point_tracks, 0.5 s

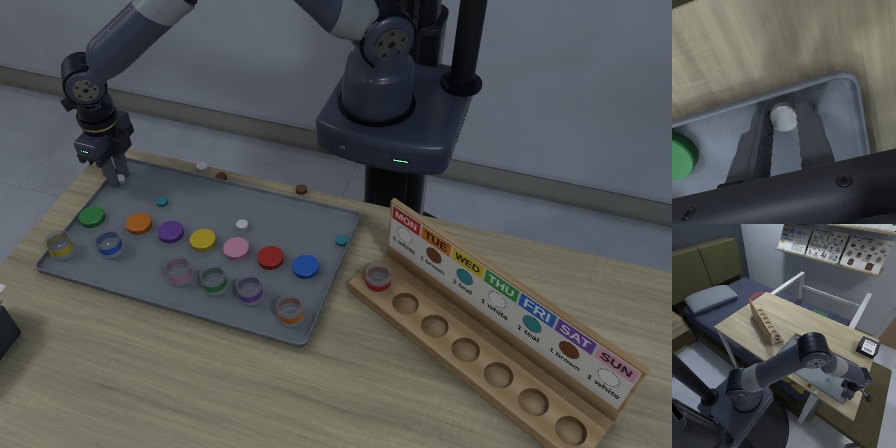R -424 -94 1251, 1 68 73, 34 -69 64, 21. Base. Camera 871, -1 -68 -74
0: (99.9, 125.8, 1.163)
1: (111.0, 181.6, 1.238)
2: (122.8, 168.0, 1.264)
base: (0.000, 0.000, 0.000)

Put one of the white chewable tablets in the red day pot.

0: (93.6, 109.3, 1.135)
1: (105.8, 166.9, 1.211)
2: (117.1, 154.3, 1.235)
